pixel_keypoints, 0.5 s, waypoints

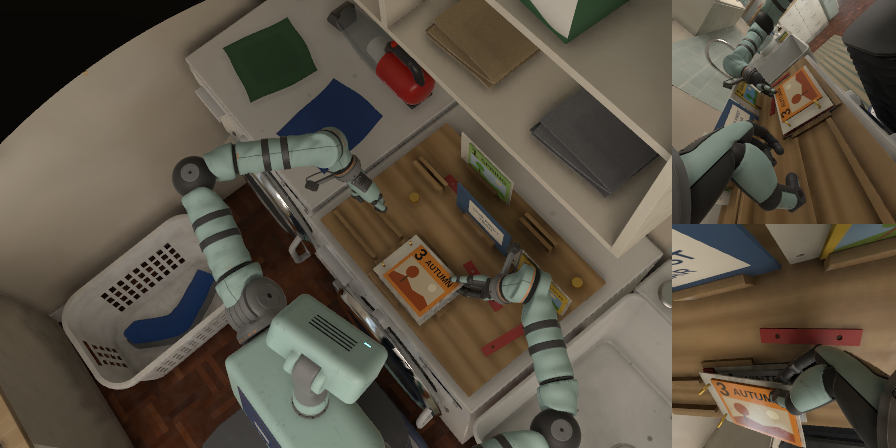R 264 127 1617, -90 -18 40, 28 46 84, 0, tips 13 32 104, 18 45 105, 3 45 105. L 78 -44 1676, 13 36 92, -83 -46 30, 17, tips 14 -19 91, 14 -61 92, 5 -36 62. Base. Camera 2485, -13 -36 -92

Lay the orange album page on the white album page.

R665591481614580502619588502t500497499i500503500m500503500 L527438500525464501540477499t500500500i499500500m500500500 B500500500
